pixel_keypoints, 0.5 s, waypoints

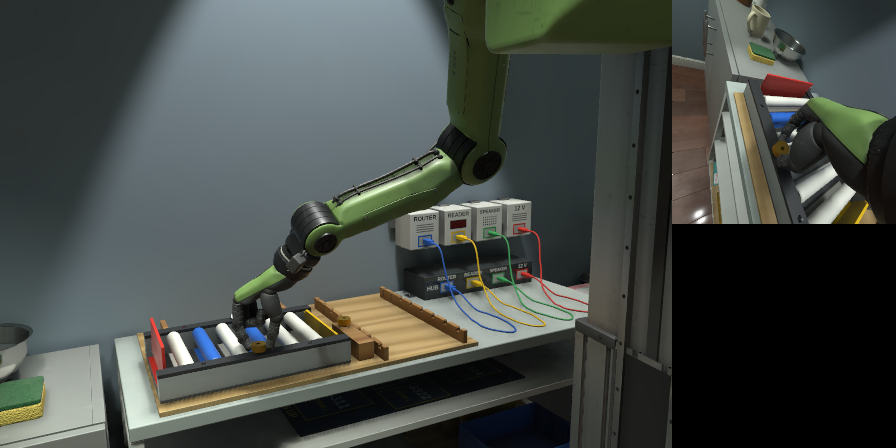R -128 198 940, 3 98 18, -95 -3 32, 8, tips 9 31 124, 20 64 125, 7 45 69, -10 42 61. Base. Camera 437, -3 -98 -18

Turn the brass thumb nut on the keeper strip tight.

R419572500432676499413673501t508494500i494506500m500500499r500500500 B500500500
